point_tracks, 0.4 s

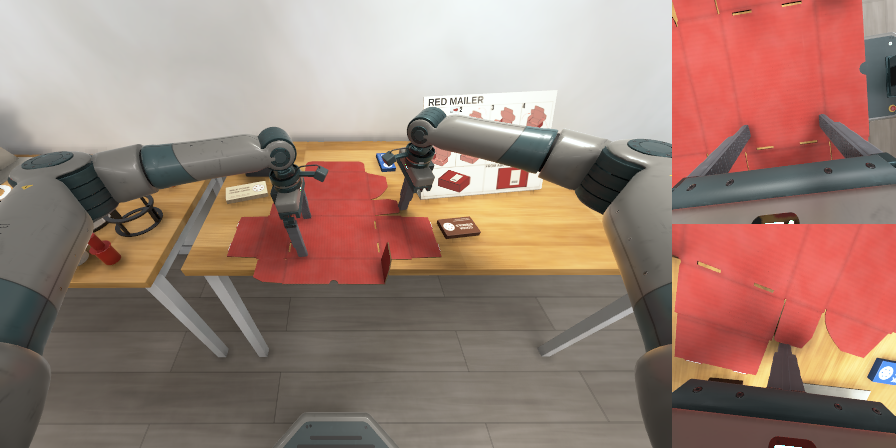R 204 -57 776, 0 61 79, -18 -78 60, 0. L -87 23 708, 14 69 71, 0 72 -69, 128. Base. Head 0 46. Camera 543, 0 -69 -72
0: (411.6, 173.9, 0.681)
1: (403.4, 206.6, 0.770)
2: (401.1, 201.8, 0.782)
10: (292.6, 198.8, 0.622)
11: (301.2, 252.8, 0.657)
12: (305.8, 212.9, 0.759)
base: (0.000, 0.000, 0.000)
head: (0.000, 0.805)

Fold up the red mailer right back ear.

0: (405.4, 168.9, 0.646)
1: (395.2, 199.7, 0.745)
2: (394.7, 194.2, 0.755)
10: (293.4, 204.4, 0.634)
11: (302.1, 257.1, 0.668)
12: (306.6, 217.2, 0.771)
head: (-0.001, 0.804)
